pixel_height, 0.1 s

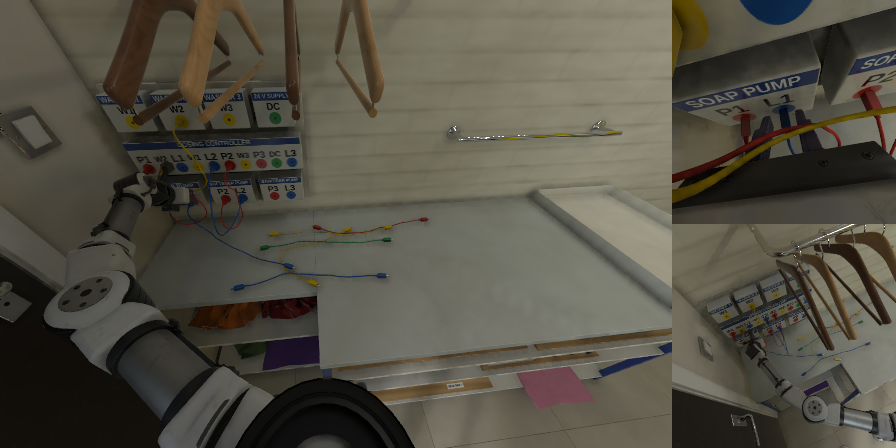R -514 462 633, -8 70 71, 99 0 11, 32. Base. Camera 607, 0 67 75, 100 0 0

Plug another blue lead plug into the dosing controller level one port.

R187201146500500500500
